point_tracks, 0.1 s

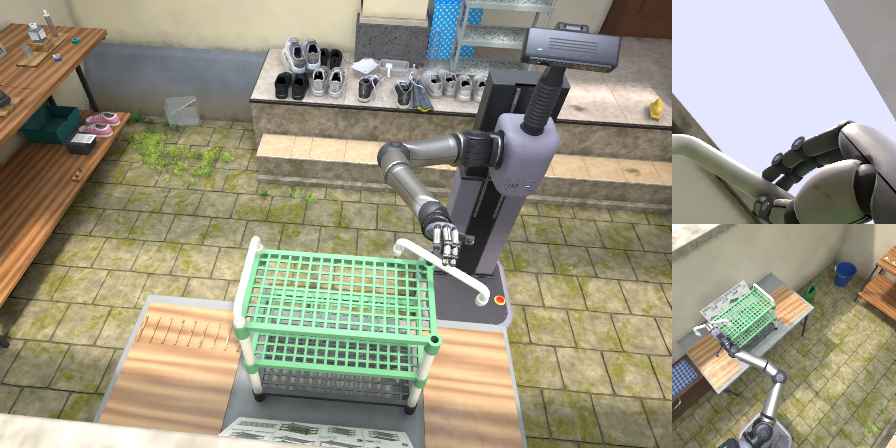R 215 77 882, -14 83 -54, 2 -54 -84, 11, tips 12 28 105, 20 51 105, 5 52 105, -8 35 48. Base. Camera 1196, 2 -67 -74
0: (447.0, 212.3, 0.947)
1: (444.4, 266.7, 0.895)
2: (448.0, 259.1, 0.869)
3: (0.012, 0.028, 0.105)
4: (0.020, 0.051, 0.105)
5: (0.005, 0.052, 0.105)
6: (-0.008, 0.035, 0.048)
base: (0.000, 0.000, 0.000)

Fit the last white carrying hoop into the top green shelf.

0: (456.9, 220.2, 0.952)
1: (444.8, 269.9, 0.893)
2: (447.1, 264.7, 0.877)
3: (0.014, 0.037, 0.102)
4: (0.019, 0.046, 0.103)
5: (0.005, 0.049, 0.104)
6: (-0.008, 0.036, 0.048)
